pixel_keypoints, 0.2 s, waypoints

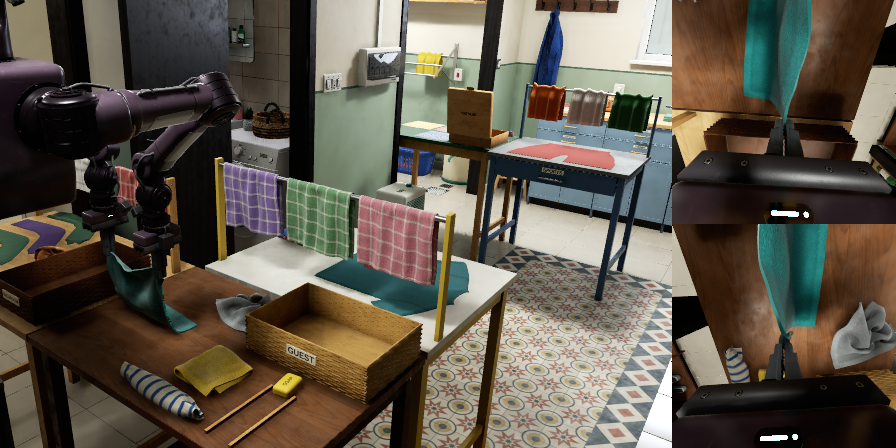R -446 125 1523, -3 94 35, 60 -26 75, 2. L -625 73 1650, -3 94 34, -61 26 -75, 2. Base. Camera 839, 3 -94 -34

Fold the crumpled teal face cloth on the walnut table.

R317515496318583498323579494 L265485496267547498272545494 B500500500
